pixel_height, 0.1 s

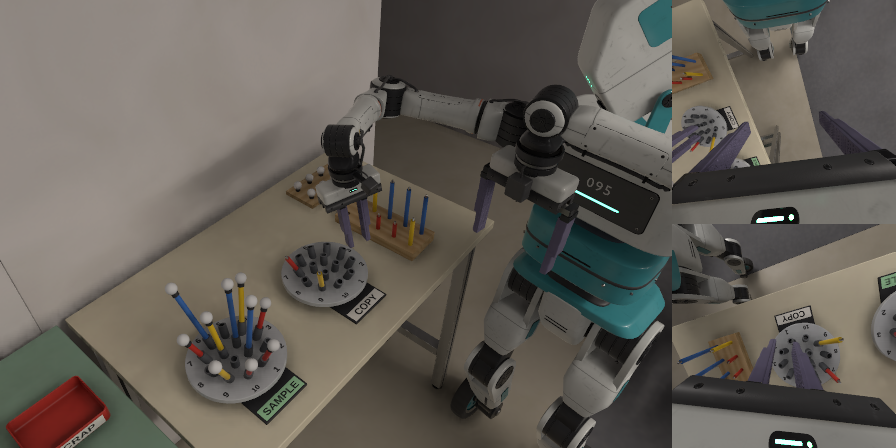R 46 805 891, 15 99 1, -90 14 -42, 30. L 305 632 681, 0 100 0, 66 0 -75, 128. Base. Camera 988, 0 65 76, 100 0 0

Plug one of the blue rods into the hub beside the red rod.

R373225186488490493500 L511243356500500500500 B500500500
